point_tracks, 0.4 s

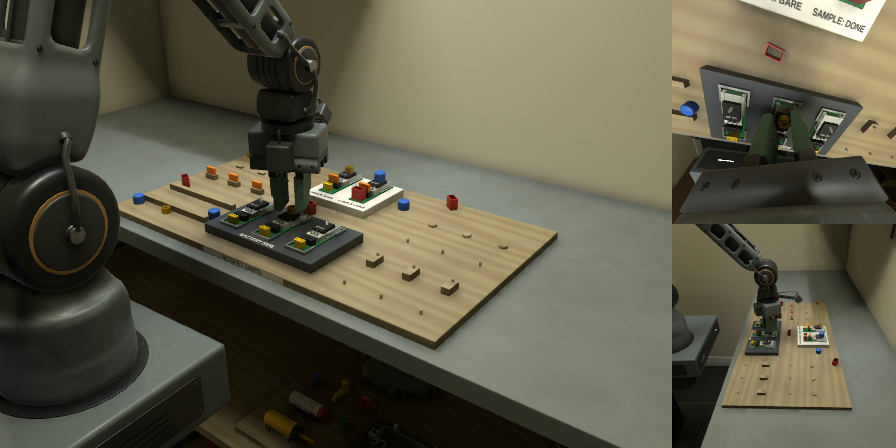R -61 -34 915, 2 90 43, 97 8 -22, 19. Base. Camera 426, -2 -90 -43
0: (286.1, 113.8, 0.863)
1: (277.3, 197.1, 0.919)
2: (304.4, 199.2, 0.910)
base: (0.000, 0.000, 0.000)

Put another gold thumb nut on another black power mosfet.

0: (279.5, 94.5, 0.892)
1: (269.2, 176.9, 0.946)
2: (298.4, 177.7, 0.942)
